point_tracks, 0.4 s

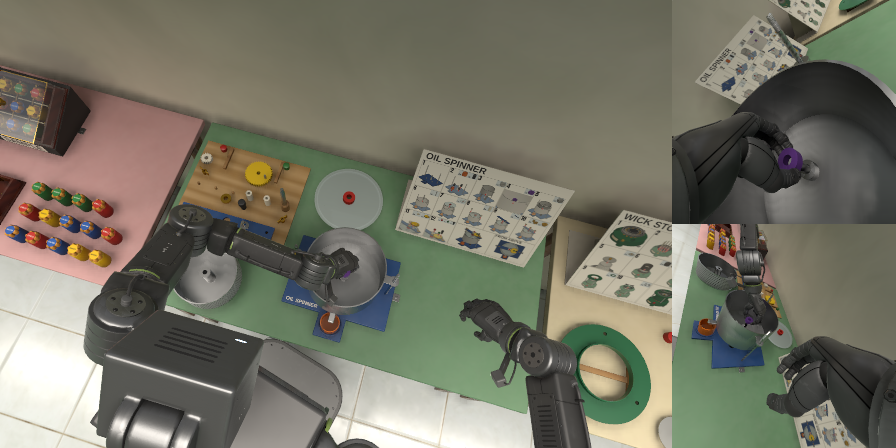R 295 220 900, -4 36 93, -51 -81 29, 28, tips 13 19 104, 18 60 106, 3 60 105, -11 60 102, -23 62 92. L 25 132 1154, -3 35 94, -83 51 -22, 23, tips 13 -21 104, 20 -56 105, 5 -57 105, -9 -36 47, -19 -35 43. Base. Camera 2055, 3 -36 -93
0: (492.6, 316.3, 0.788)
1: (477.7, 334.4, 0.893)
2: (464.3, 314.8, 0.907)
3: (0.013, 0.019, 0.104)
4: (0.018, 0.060, 0.106)
5: (0.003, 0.060, 0.105)
6: (-0.011, 0.060, 0.102)
7: (-0.023, 0.062, 0.092)
10: (346.5, 259.1, 1.041)
11: (337.6, 274.8, 1.149)
12: (350.5, 266.4, 1.159)
13: (0.013, -0.021, 0.104)
14: (0.020, -0.056, 0.105)
15: (0.005, -0.057, 0.105)
16: (-0.009, -0.036, 0.047)
17: (-0.019, -0.035, 0.043)
base: (0.000, 0.000, 0.000)

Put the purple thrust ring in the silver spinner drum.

0: (492.4, 316.3, 0.788)
1: (477.6, 334.4, 0.892)
2: (464.2, 314.8, 0.907)
6: (-0.011, 0.059, 0.102)
7: (-0.024, 0.063, 0.092)
10: (345.7, 261.9, 1.063)
11: (339.3, 275.5, 1.173)
12: (347.6, 270.0, 1.179)
13: (0.015, -0.038, 0.099)
14: (0.019, -0.047, 0.103)
15: (0.005, -0.048, 0.102)
17: (-0.018, -0.035, 0.043)
